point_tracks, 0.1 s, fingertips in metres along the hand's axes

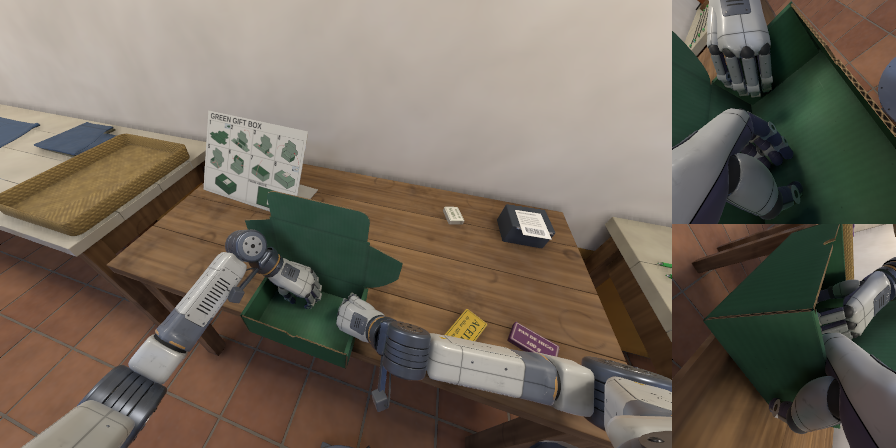R 56 232 638, 21 19 96, -94 -24 26, 7, tips 14 35 124, 21 58 124, 4 58 124, -13 58 121, -28 57 109. L -93 204 678, 2 66 75, -97 -16 17, 27, tips 15 -26 124, 21 -67 125, 4 -68 125, -13 -69 122, -27 -72 109. Base. Head -7 45. Camera 640, 0 -71 -70
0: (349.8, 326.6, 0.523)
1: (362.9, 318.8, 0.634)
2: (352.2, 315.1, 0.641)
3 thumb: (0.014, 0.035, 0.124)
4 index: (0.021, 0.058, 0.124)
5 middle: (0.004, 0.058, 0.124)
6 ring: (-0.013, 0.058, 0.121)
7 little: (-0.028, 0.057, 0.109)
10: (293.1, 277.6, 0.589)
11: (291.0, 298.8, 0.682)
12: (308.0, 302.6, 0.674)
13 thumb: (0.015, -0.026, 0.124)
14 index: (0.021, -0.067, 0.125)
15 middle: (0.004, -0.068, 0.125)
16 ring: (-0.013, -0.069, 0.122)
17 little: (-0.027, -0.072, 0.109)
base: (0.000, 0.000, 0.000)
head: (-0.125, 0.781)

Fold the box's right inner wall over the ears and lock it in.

0: (348.3, 322.6, 0.525)
1: (359.4, 313.9, 0.638)
2: (351.6, 311.3, 0.643)
3 thumb: (0.015, 0.044, 0.122)
4 index: (0.021, 0.057, 0.124)
6 ring: (-0.013, 0.059, 0.121)
10: (291.2, 276.5, 0.595)
11: (289.4, 297.8, 0.689)
12: (306.5, 301.3, 0.681)
13 thumb: (0.014, -0.026, 0.124)
16 ring: (-0.013, -0.070, 0.122)
17 little: (-0.028, -0.072, 0.109)
